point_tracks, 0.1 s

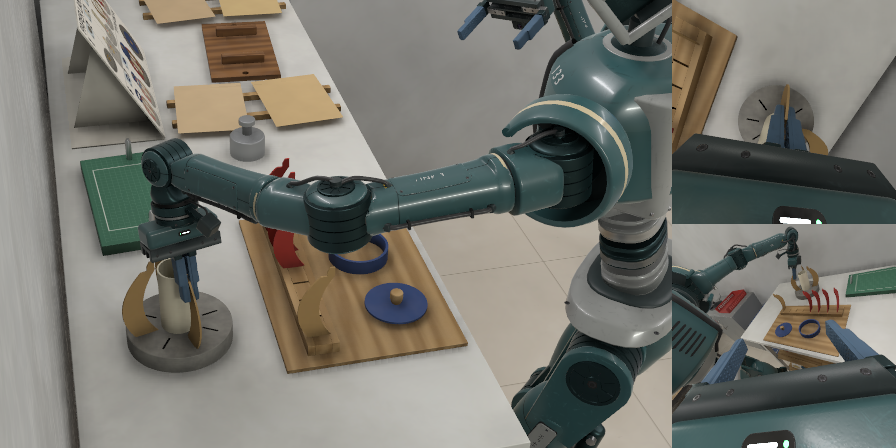R 274 -331 1903, -60 68 -41, -72 -25 65, 110. L -223 104 1639, 9 92 38, -87 26 -41, 3. Base. Camera 1161, 3 -82 -57
0: (526.5, -4.9, 1.953)
1: (521.2, 40.5, 1.861)
2: (461.1, 30.5, 1.945)
10: (176.3, 218.5, 1.593)
11: (181.1, 293.2, 1.635)
12: (194.9, 289.0, 1.644)
base: (0.000, 0.000, 0.000)

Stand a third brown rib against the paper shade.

0: (526.4, -4.9, 1.953)
1: (521.1, 40.5, 1.862)
2: (461.0, 30.6, 1.946)
10: (176.3, 218.4, 1.593)
11: (177.7, 294.2, 1.632)
12: (198.3, 287.9, 1.646)
